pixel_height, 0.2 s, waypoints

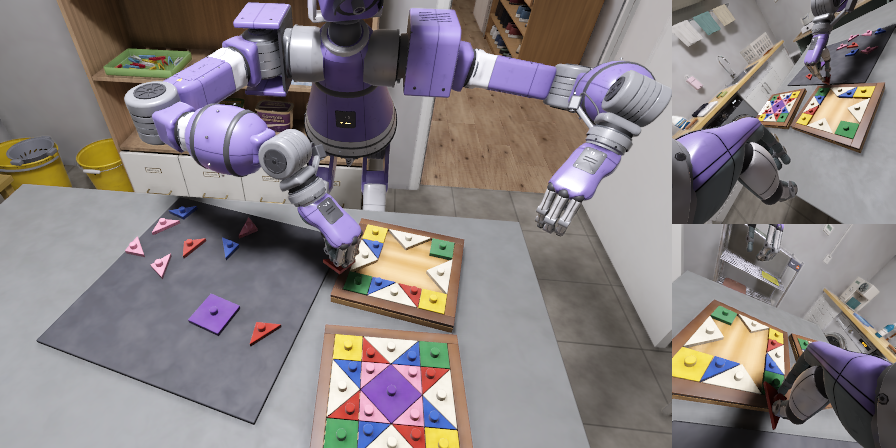R 11 570 530, 0 100 0, 79 0 -62, 3, tips 15 33 124, 16 57 126, 6 44 66, -10 41 59. L 383 487 554, 0 100 0, 73 0 68, 25, tips 15 -27 124, 21 -67 125, 4 -67 125, -12 -67 122. Base. Camera 638, 0 67 74, 100 -1 0

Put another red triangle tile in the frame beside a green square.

R353256068500481500498t501506498i501494498m500500500r500500500 L550217151500500500499t500500500i500500499m500501500r500500500 B500500500
